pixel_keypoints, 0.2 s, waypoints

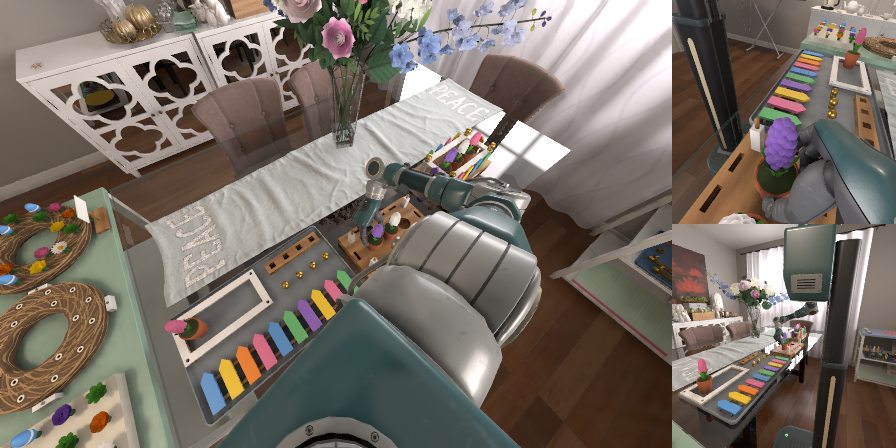R 126 46 751, 32 76 57, -77 56 -31, 34, tips 16 14 124, 14 79 125, 6 45 63, -10 43 56, -22 42 51. Base. Head -46 60. Camera 756, 0 -49 -87

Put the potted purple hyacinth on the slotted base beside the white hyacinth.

R527477509540515505532525512t500512499i502487498m500499500r500500500l501499501 B500500500 E502500
